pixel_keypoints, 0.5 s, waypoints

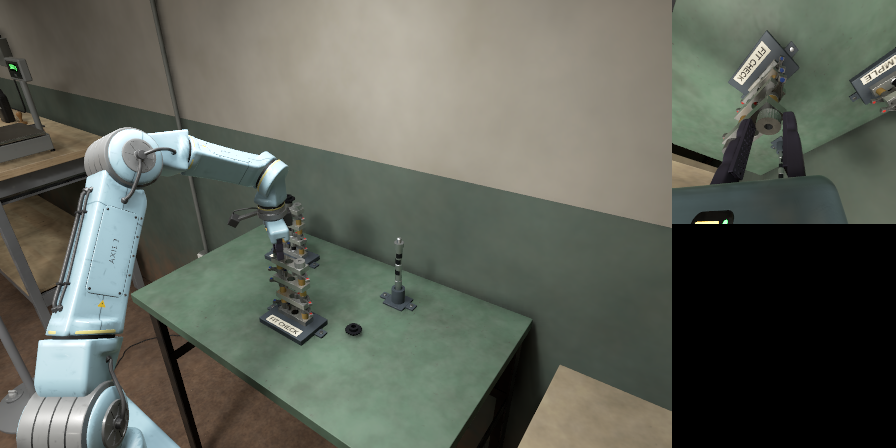R -145 56 1112, 5 87 49, -32 -45 84, 33. Base. Camera 767, -5 -88 -47

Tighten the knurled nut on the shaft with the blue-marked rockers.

R432469497445540502431528492 B500500500
